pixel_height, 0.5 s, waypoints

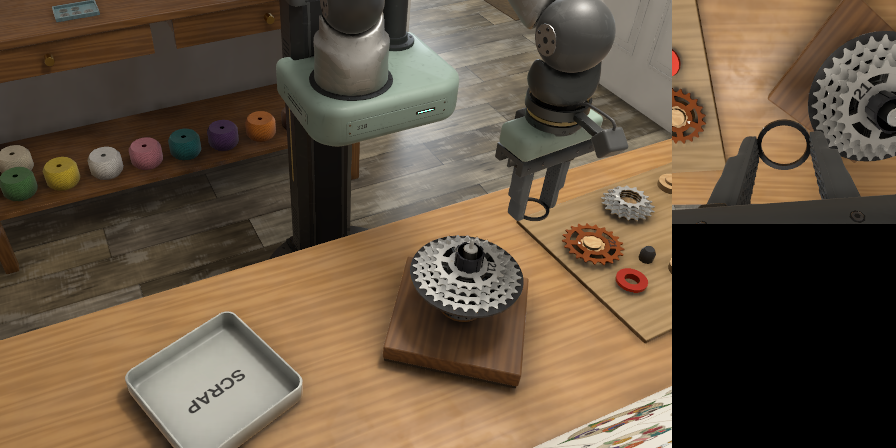R 243 539 648, 0 100 0, -88 0 -47, 40. Base. Camera 711, 0 66 75, 100 0 0

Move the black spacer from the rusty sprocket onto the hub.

R477224181500503500460
